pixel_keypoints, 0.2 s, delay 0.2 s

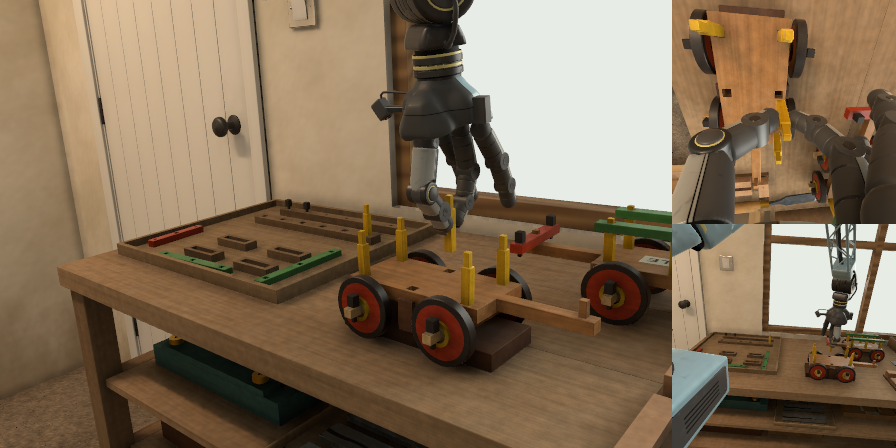R 148 -14 808, 14 94 32, 68 -33 66, 5, tips 0 -16 175, 30 97 176, 0 12 178, -30 96 176. Camera 1181, -6 -96 -26

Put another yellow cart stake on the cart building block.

R603366506606503509614496505t500525487i500500500m500461475r500500500
